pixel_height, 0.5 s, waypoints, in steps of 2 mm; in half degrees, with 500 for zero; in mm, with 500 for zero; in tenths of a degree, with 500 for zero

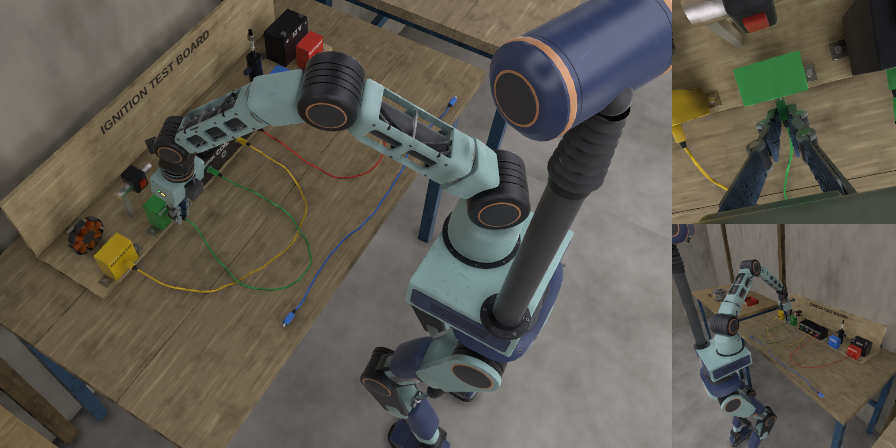R -336 1195 826, -18 98 11, 53 0 85, 12. Base. Camera 2078, 0 83 56, 100 0 0

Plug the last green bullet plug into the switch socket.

R177211441500500501488 B501500500
